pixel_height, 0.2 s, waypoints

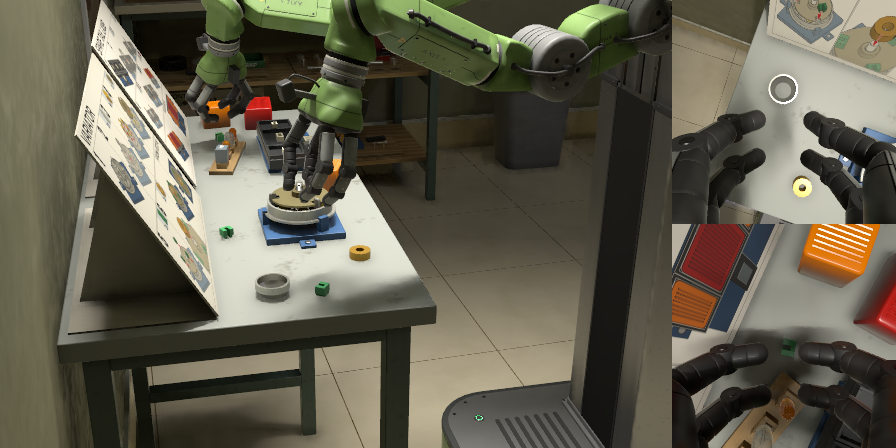R -242 547 1783, -16 95 27, 80 -4 60, 21, tips 18 -18 131, 18 18 131, -18 18 131, -18 -18 131. L -41 462 1168, -30 94 -17, -50 0 87, 30, tips 18 23 147, 18 -23 147, -18 -24 147, -18 23 147. Base. Camera 605, 0 40 91, 100 1 0

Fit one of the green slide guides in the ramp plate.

R214113054501513506499t500500500i500500500m500501501r500499500 L308188142500500500501t500500500i500500500m500501500r500500500 B500500500
